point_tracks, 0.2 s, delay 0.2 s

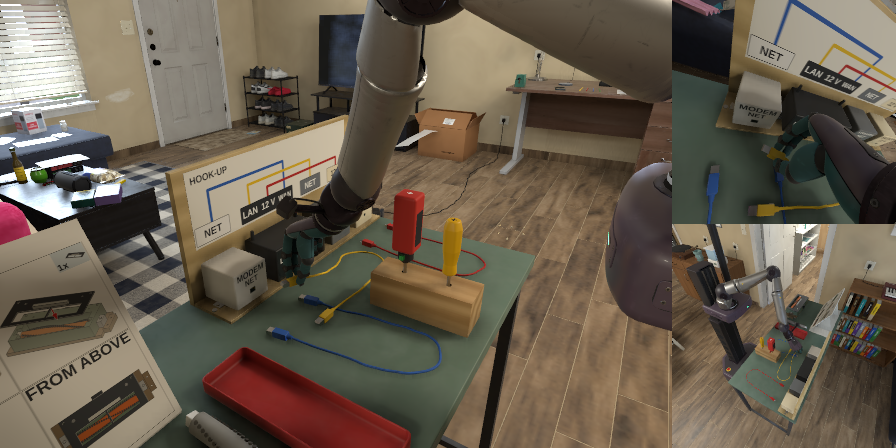R -72 95 817, -13 93 34, -55 -35 76, 9, tips 15 34 125, 24 58 126, 6 59 125, -10 43 56, -22 42 51. Base. Camera 1261, -2 -90 -43
0: (303.1, 213.6, 0.777)
1: (300.1, 277.7, 0.806)
2: (292.5, 270.8, 0.828)
3: (0.015, 0.034, 0.125)
4: (0.024, 0.058, 0.126)
5: (0.006, 0.059, 0.125)
6: (-0.010, 0.043, 0.056)
7: (-0.022, 0.042, 0.051)
base: (0.000, 0.000, 0.000)

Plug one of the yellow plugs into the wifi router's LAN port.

0: (321.4, 212.9, 0.774)
1: (311.9, 272.9, 0.817)
2: (312.7, 267.2, 0.835)
3: (0.017, 0.052, 0.119)
4: (0.022, 0.049, 0.122)
5: (0.005, 0.051, 0.122)
6: (-0.010, 0.043, 0.055)
7: (-0.022, 0.041, 0.051)
